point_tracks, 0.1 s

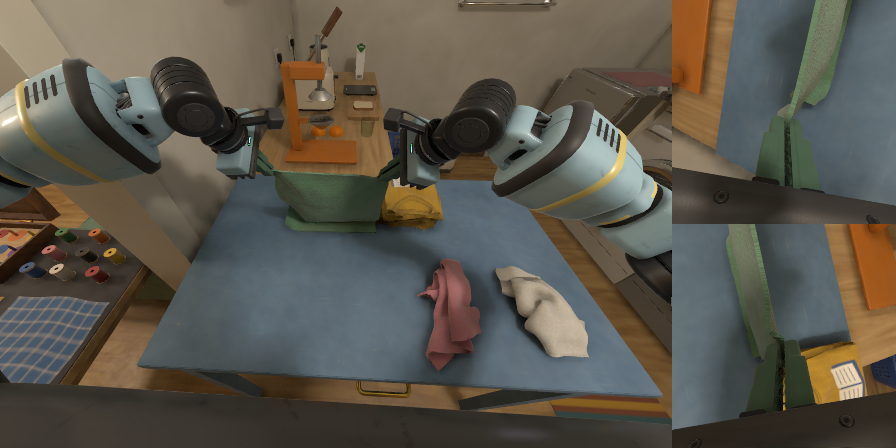R 109 -107 495, -39 17 91, 6 -98 21, 4. L -150 -120 500, 20 21 96, -5 98 -20, 2. Base. Head 3 48. Camera 1334, 0 -67 -74
0: (427.8, 147.2, 0.386)
1: (385.7, 178.6, 0.492)
2: (385.8, 168.0, 0.497)
10: (230.7, 136.5, 0.385)
11: (265.3, 172.8, 0.497)
12: (266.4, 163.1, 0.502)
base: (0.000, 0.000, 0.000)
head: (0.052, 0.838)

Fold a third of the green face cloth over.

0: (427.0, 159.7, 0.387)
1: (385.1, 188.9, 0.493)
2: (385.3, 177.3, 0.498)
10: (230.2, 148.9, 0.386)
11: (265.0, 181.8, 0.498)
12: (266.0, 173.2, 0.502)
